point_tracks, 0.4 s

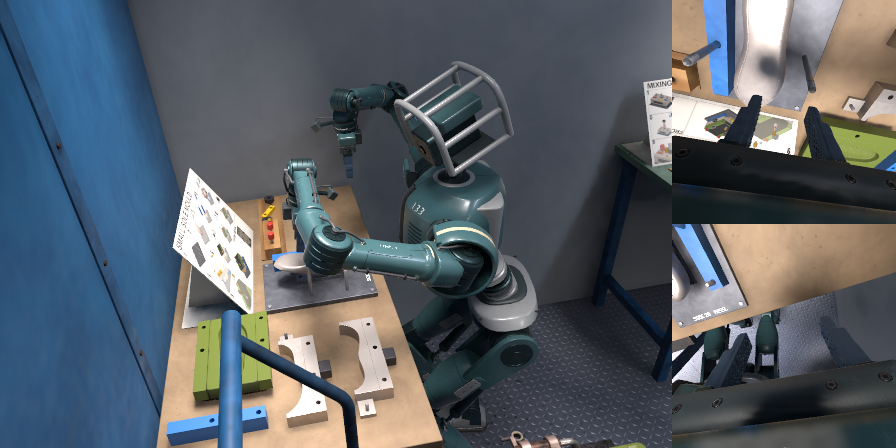R 36 -170 1642, 8 83 55, -7 -55 83, 78. L -97 46 1457, -6 84 54, 15 54 -83, 49. Base. Camera 1818, -8 -83 -55
0: (344.4, 128.8, 1.575)
1: (348.7, 173.7, 1.601)
2: (345.7, 158.6, 1.682)
10: (299.6, 201.2, 1.392)
11: (299.5, 247.8, 1.428)
12: (297.1, 233.1, 1.485)
base: (0.000, 0.000, 0.000)

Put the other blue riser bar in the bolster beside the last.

0: (344.4, 128.7, 1.575)
1: (348.7, 173.6, 1.601)
2: (345.7, 158.4, 1.682)
10: (285.1, 226.4, 1.301)
11: (283.3, 275.6, 1.336)
12: (281.4, 258.9, 1.393)
